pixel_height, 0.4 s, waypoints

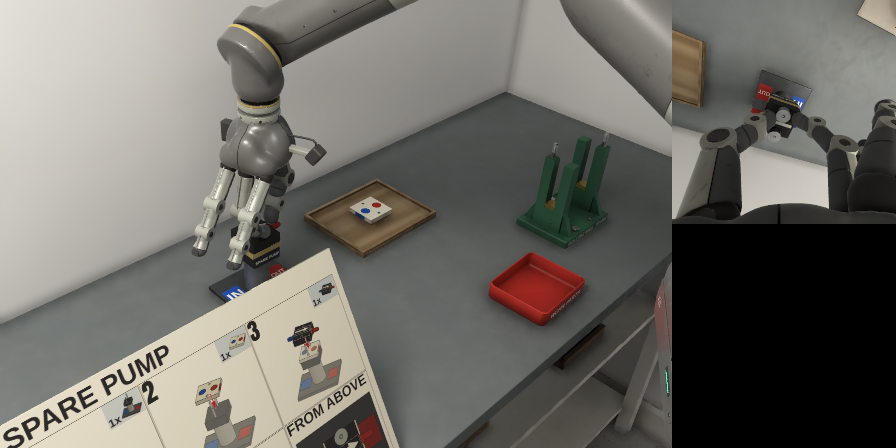R -95 647 939, 0 100 1, -48 0 -88, 21, tips 0 -23 176, 30 118 162, 0 21 178, -30 118 163. Base. Camera 803, 2 57 82, 100 -3 0

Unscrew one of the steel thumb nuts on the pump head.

R262217156500598500503t500498500i500506494m500502500r500506495 B500500500
